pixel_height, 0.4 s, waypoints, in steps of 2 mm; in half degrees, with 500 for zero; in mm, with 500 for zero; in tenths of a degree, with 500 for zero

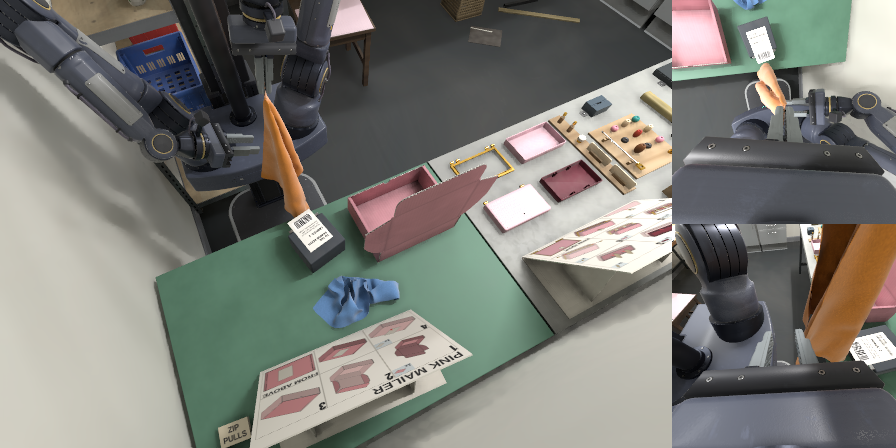R -244 703 592, 76 50 42, 47 1 -88, 32. L -155 475 547, -16 97 -17, -95 -20 -24, 2. Base. Camera 1754, -3 89 45, 100 3 0

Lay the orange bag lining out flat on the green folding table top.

R256147524500500500500 L264085639500500500502
